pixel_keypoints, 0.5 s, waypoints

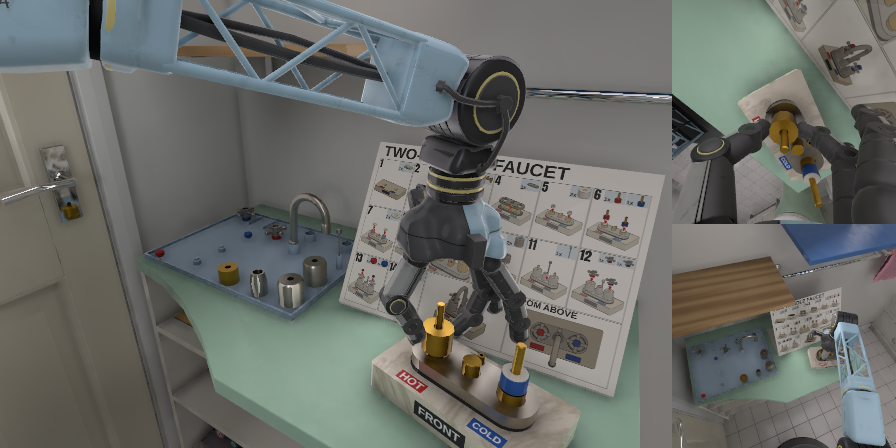R 130 127 519, 1 91 42, 98 -9 18, 32, tips 0 -29 175, 30 96 176, 0 26 178, -30 95 176. Camera 1250, -1 -92 -40

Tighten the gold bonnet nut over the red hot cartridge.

R611522499575653497625643501t500490500i500513493m500509500r500515492
